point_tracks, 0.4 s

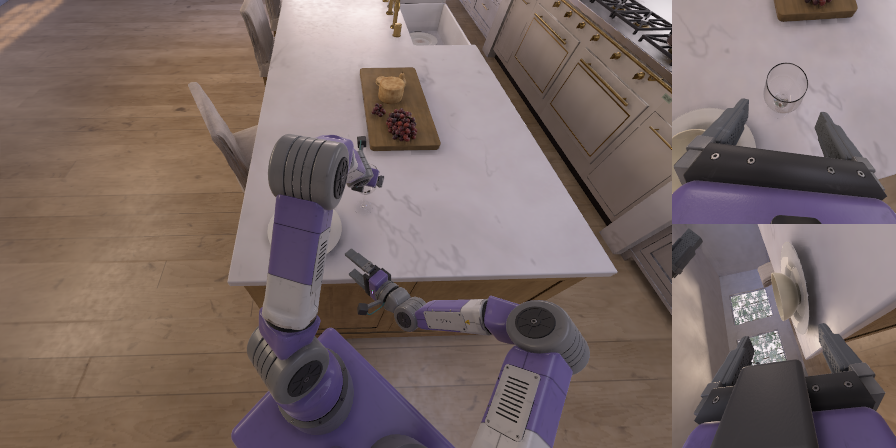R 50 122 868, -65 -49 59, 14 68 72, 94. L 89 -142 909, 19 -5 98, 95 25 -17, 94. Camera 1816, 0 -56 -83
0: (381.1, 288.0, 0.797)
1: (349.7, 252.1, 0.827)
2: (353.5, 273.8, 0.909)
10: (359.0, 173.5, 0.791)
11: (380.7, 182.2, 0.899)
12: (345.8, 174.0, 0.918)

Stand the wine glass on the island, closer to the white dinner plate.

0: (381.0, 288.0, 0.798)
1: (349.6, 252.0, 0.827)
2: (353.4, 273.7, 0.909)
10: (357.2, 168.0, 0.729)
11: (380.7, 178.2, 0.837)
12: (343.3, 169.5, 0.857)
